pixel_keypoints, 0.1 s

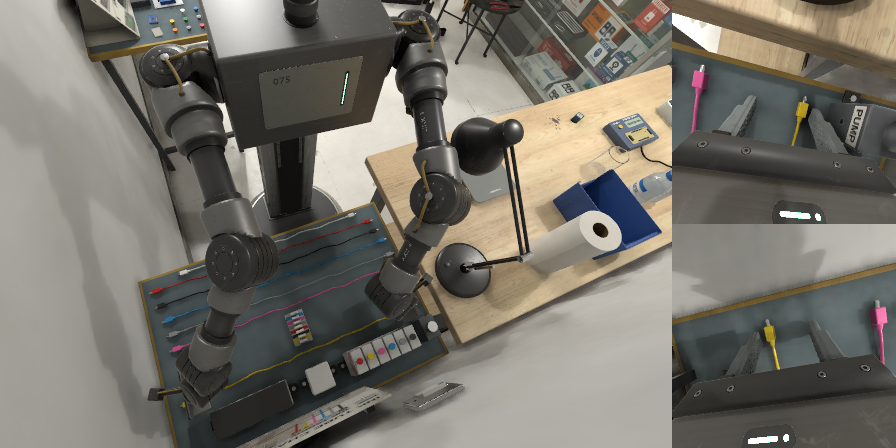R -375 431 869, -49 48 73, -38 -87 32, 65. L 209 225 1024, 29 20 94, 41 86 -31, 74. Base. Camera 1020, 11 -38 -92

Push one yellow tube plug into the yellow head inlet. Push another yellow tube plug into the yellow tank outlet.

R361743500354767508350739493 L565612500573624506564599494 B500500500
